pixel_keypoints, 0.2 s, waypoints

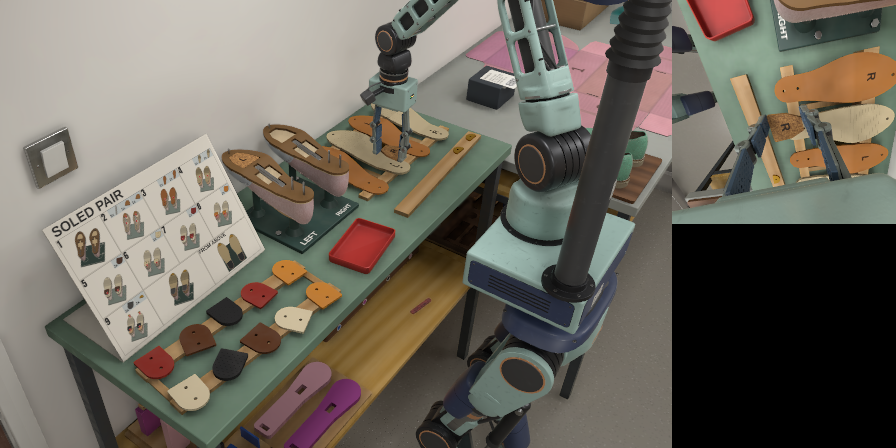R 128 -180 1655, 0 78 62, -85 -32 41, 54. Base. Camera 1006, 0 -78 -62

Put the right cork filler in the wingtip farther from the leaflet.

R533305489543380491518368488 B499500500
